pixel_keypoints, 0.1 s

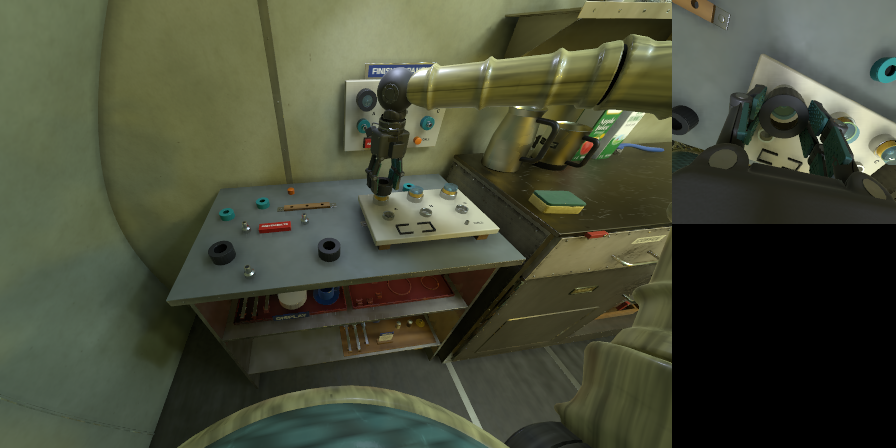R 136 -119 647, 0 77 64, 96 -19 22, 54. Base. Head -8 40. Camera 436, 0 -76 -64

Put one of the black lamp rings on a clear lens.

R551382514536446508554439516 B500500500
